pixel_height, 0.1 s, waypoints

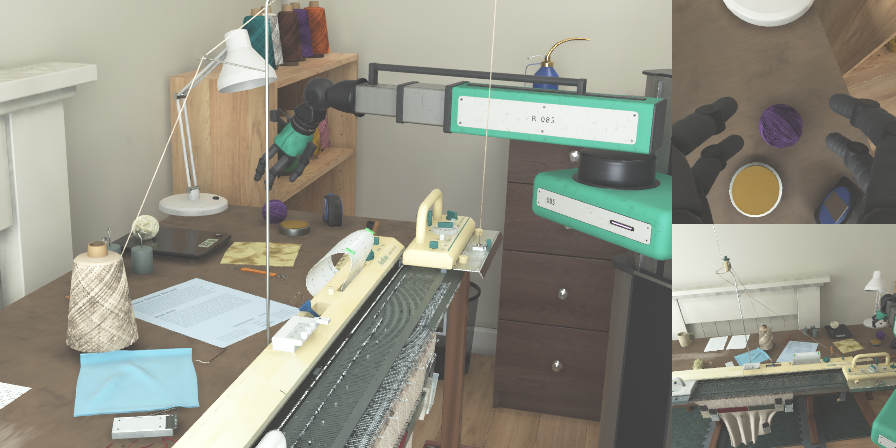R -133 505 2171, -42 84 34, 57 -5 82, 73, tips 18 -44 146, 18 44 147, -18 45 146, -18 -44 146. Camera 616, 0 27 96, 100 -1 0

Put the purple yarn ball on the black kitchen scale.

R275193069t500500500i500500500m500500500r500500500
